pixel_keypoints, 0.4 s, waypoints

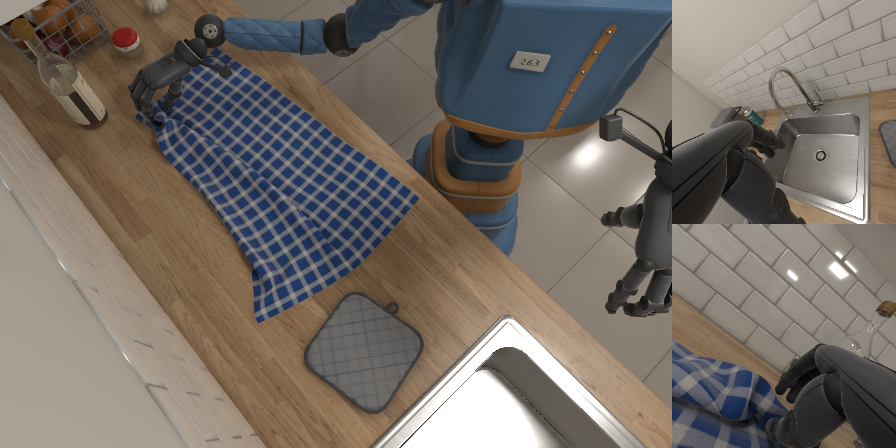R -422 -269 1139, -43 63 65, -66 27 -70, 28, tips 17 24 124, 26 69 124, 6 69 125, -15 70 121. L 365 49 633, 0 38 92, 6 -92 38, 96, tips 17 13 122, 29 -106 123, 6 -107 125, -18 -107 121. Camera 990, 0 -38 -92

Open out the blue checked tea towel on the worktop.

R327254484328318487307322482t500498500i500503500m500502500r500502500 L836502500
